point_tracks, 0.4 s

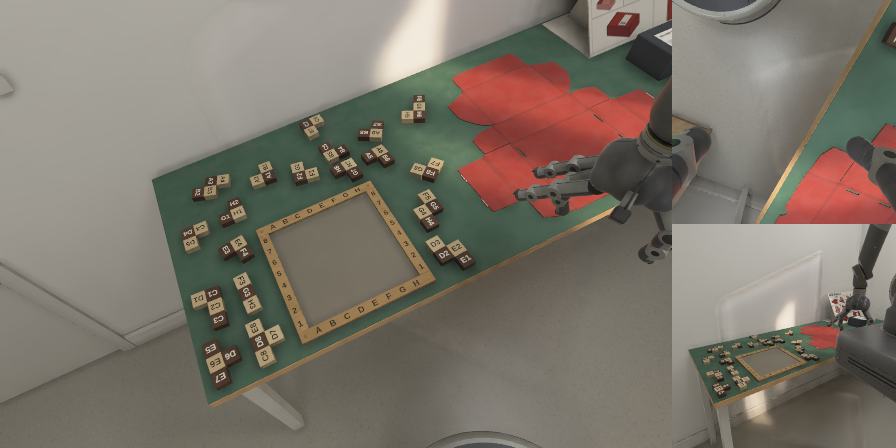R 420 3 658, 11 54 83, -73 -53 44, 110, tips 0 -72 176, 30 124 157, 0 62 178, -30 124 157. Base. Camera 775, -12 -55 -83
0: (639.6, 176.2, 0.558)
1: (645.8, 247.8, 0.629)
2: (562.0, 203.9, 0.687)
3: (0.000, -0.072, 0.176)
4: (0.030, 0.124, 0.157)
5: (0.000, 0.062, 0.178)
6: (-0.030, 0.124, 0.157)
base: (0.000, 0.000, 0.000)

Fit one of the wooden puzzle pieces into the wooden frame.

0: (564.6, 184.8, 0.611)
1: (554.1, 253.2, 0.684)
2: (526.7, 204.3, 0.739)
3: (0.000, -0.059, 0.176)
5: (0.000, 0.043, 0.173)
